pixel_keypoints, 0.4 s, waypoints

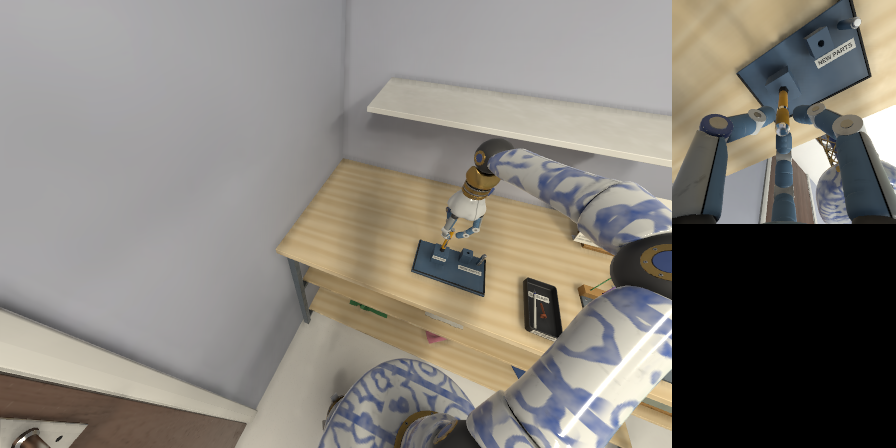R 339 23 709, 0 67 74, 9 74 -67, 22, tips 0 -18 146, 17 9 147, -16 9 146. Base. Camera 695, 0 -67 -74

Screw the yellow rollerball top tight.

R630465500611504496616516504t500503500i497499500m503498500 B500500500
